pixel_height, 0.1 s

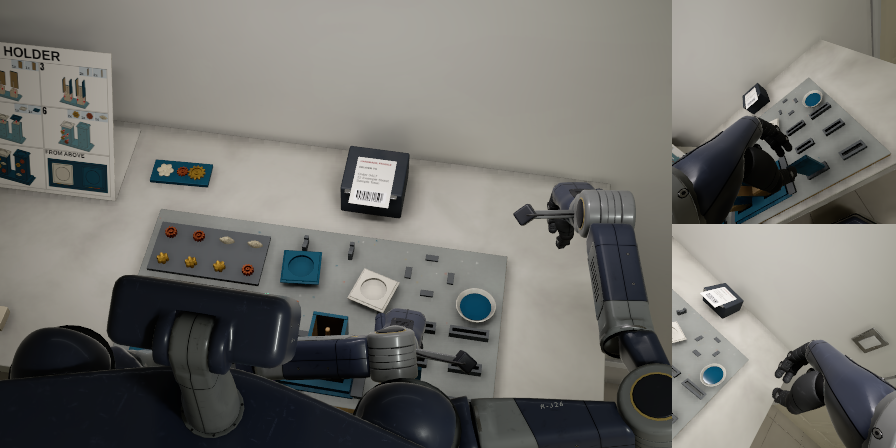R 331 1319 926, 0 100 0, 1 0 100, 13, tips 15 33 125, 24 60 125, 6 61 125, -10 40 66, -21 39 59. L 91 1455 782, 0 100 0, -18 0 -98, 22, tips 15 -29 125, 24 -65 125, 6 -65 126, -10 -41 66, -22 -39 59. Base. Camera 1621, -1 81 58, 100 2 0

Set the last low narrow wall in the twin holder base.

R559233302t500500500i500500500m500500500r500500500l501500499 L407360152500500500499t500500500i500501500m500500500r500500500l500500500 B500500500
